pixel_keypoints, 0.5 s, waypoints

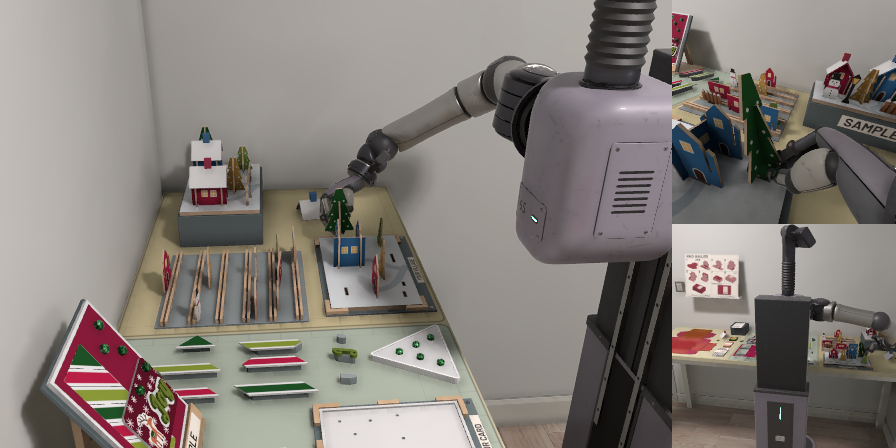R 4 9 1328, 3 98 -22, -100 3 2, 0, tips 13 32 105, 21 43 106, 5 44 106, -8 36 47. Base. Camera 614, 1 -90 -43

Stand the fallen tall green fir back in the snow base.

R500429519506507501496506501t501509497i498494498m500497499r500499501 B500500500
